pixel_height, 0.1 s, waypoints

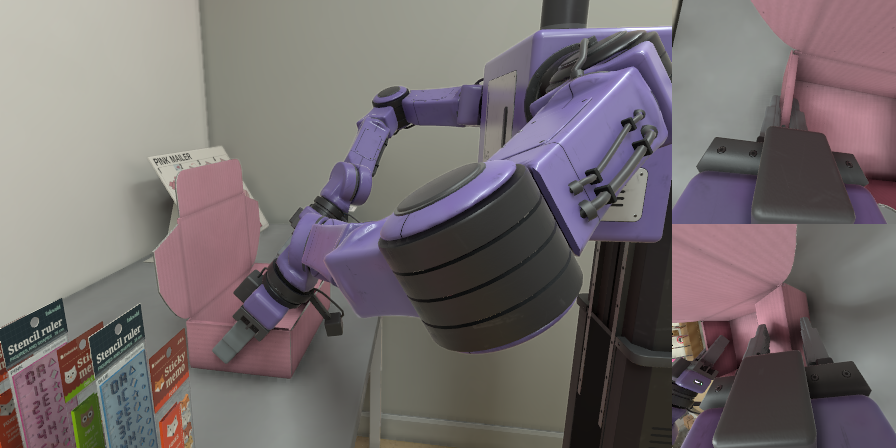R -103 283 826, -62 74 -26, 19 46 87, 46. L -155 320 594, -65 75 14, 21 0 98, 13. Base. Camera 358, 0 23 97, 100 1 0

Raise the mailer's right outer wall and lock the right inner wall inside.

R281282046538504504488 L226356022501500499496 B500500500
